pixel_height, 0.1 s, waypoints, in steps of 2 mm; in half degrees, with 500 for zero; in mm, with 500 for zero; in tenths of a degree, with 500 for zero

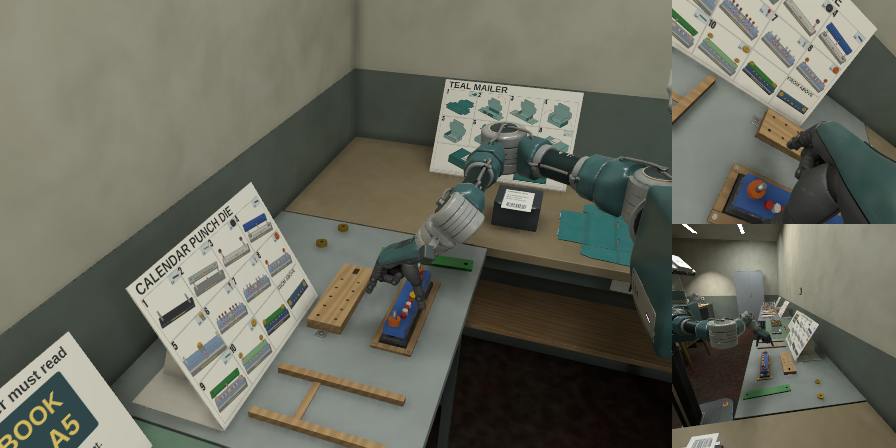R 113 721 993, -1 100 0, -89 -1 46, 68, tips 15 -10 123, 15 102 125, 6 44 74, -10 40 66, -21 39 60. Base. Camera 1632, 0 49 87, 100 0 0

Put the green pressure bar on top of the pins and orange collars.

R401280454500528500476t500518495i500487500m500500499r500501499l499501499 B500500500
